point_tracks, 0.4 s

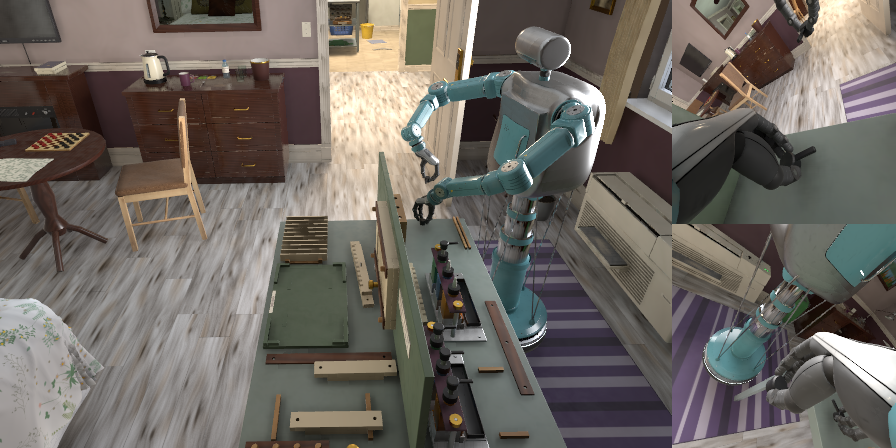R 423 -217 2102, -2 83 56, 84 32 -44, 22, tips 15 27 124, 21 63 125, 4 64 126. L 368 -21 1926, 1 84 54, 58 43 -69, 22, tips 15 -27 124, 21 -63 125, 4 -65 125. Base. Camera 1050, -2 -84 -54
0: (431.1, 151.7, 2.034)
1: (423.2, 174.4, 2.111)
2: (431.6, 176.9, 2.093)
3: (0.015, 0.027, 0.124)
4: (0.021, 0.063, 0.125)
5: (0.004, 0.064, 0.126)
10: (425.3, 192.8, 1.862)
11: (426.2, 220.1, 1.912)
12: (419.1, 215.8, 1.941)
13: (0.015, -0.027, 0.124)
14: (0.021, -0.063, 0.125)
15: (0.004, -0.065, 0.125)
base: (0.000, 0.000, 0.000)

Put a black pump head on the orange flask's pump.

0: (431.1, 151.6, 2.034)
1: (424.7, 174.8, 2.108)
2: (430.1, 176.4, 2.096)
3: (0.015, 0.032, 0.123)
4: (0.021, 0.061, 0.124)
5: (0.004, 0.061, 0.125)
10: (422.9, 167.7, 1.826)
11: (422.4, 195.5, 1.881)
12: (417.6, 193.0, 1.899)
13: (0.016, -0.033, 0.123)
14: (0.021, -0.059, 0.124)
15: (0.004, -0.062, 0.125)
